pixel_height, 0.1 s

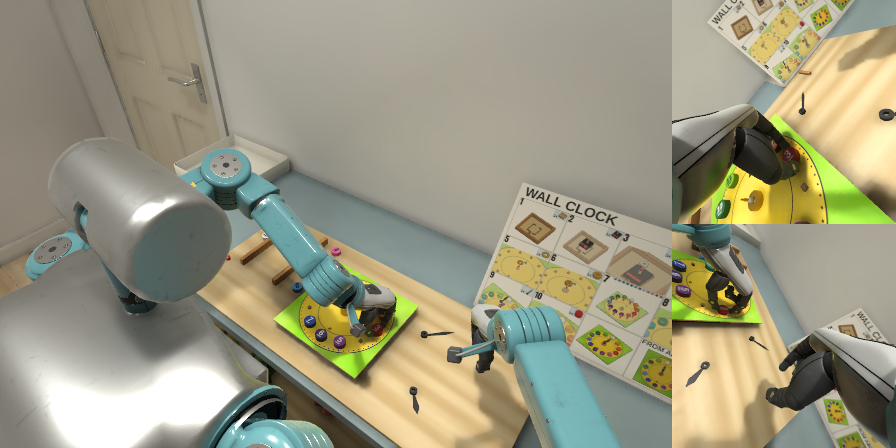R 217 652 446, 1 100 1, 10 -1 99, 19, tips 15 23 124, 15 71 125, 6 44 74. L 56 747 581, 0 100 0, -80 0 -60, 11, tips 14 -29 124, 15 -64 125, 7 -45 63. Base. Camera 801, -3 62 78, 100 4 0

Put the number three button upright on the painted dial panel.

R478353149500500500502t500499500i500501500m500499500 L377327054500500500503t500502500i500497500m500500500
